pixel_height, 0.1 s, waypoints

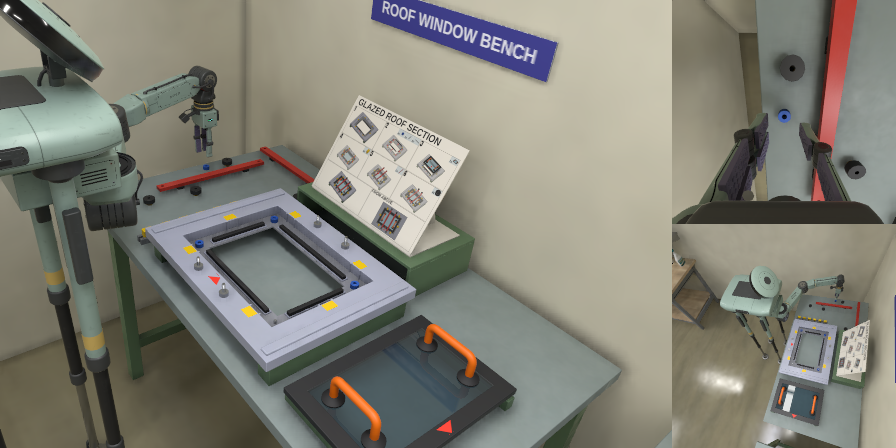R -370 878 1811, 0 100 0, 63 0 -78, 40. Base. Camera 953, 5 53 85, 100 -8 0

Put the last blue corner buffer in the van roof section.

R205156045500500500500 B500500500
